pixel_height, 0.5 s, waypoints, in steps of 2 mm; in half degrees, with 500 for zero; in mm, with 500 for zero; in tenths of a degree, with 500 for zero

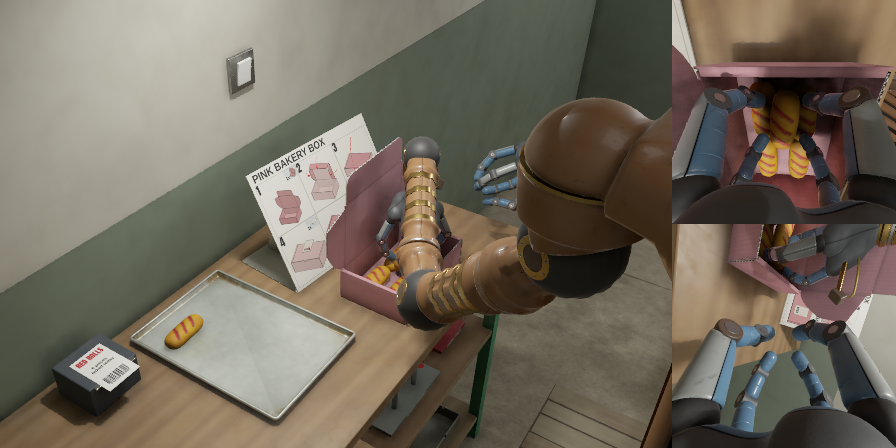R 372 935 1504, -82 56 14, -27 -58 77, 42, tips 0 -31 179, 30 0 179, 0 30 179, -30 0 179. L 187 1047 1387, -1 100 7, 98 0 18, 78, tips 0 49 179, 49 0 179, 0 -49 179, -49 0 179. Base. Camera 1936, 0 57 82, 100 0 0

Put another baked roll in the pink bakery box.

R484187500500500500501t500500499i500500500m500500500r500500500 L412242460505500507501t500500500i501500501m500500500r497500500 B500500500
